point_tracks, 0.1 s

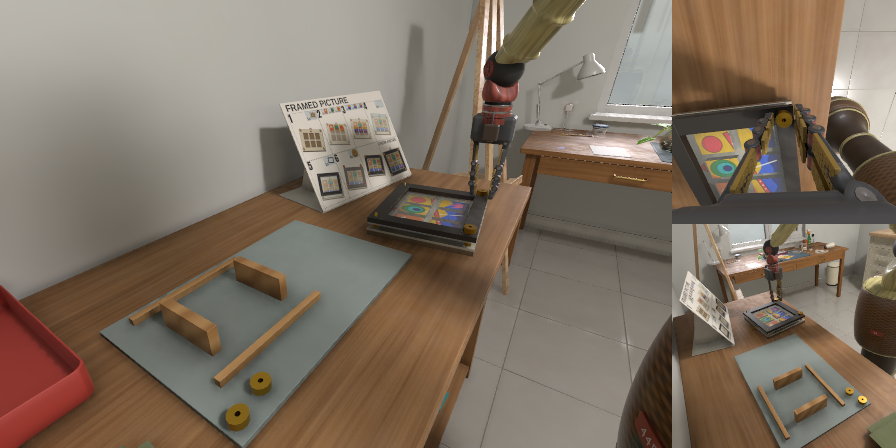R 375 -92 879, 2 90 44, 86 21 -47, 32. Base. Camera 1218, -1 -90 -44
0: (490.4, 139.4, 0.826)
1: (471.3, 185.1, 0.891)
2: (493.1, 188.4, 0.866)
base: (0.000, 0.000, 0.000)

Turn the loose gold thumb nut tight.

0: (490.5, 139.6, 0.827)
1: (473.8, 186.1, 0.885)
2: (490.3, 187.6, 0.874)
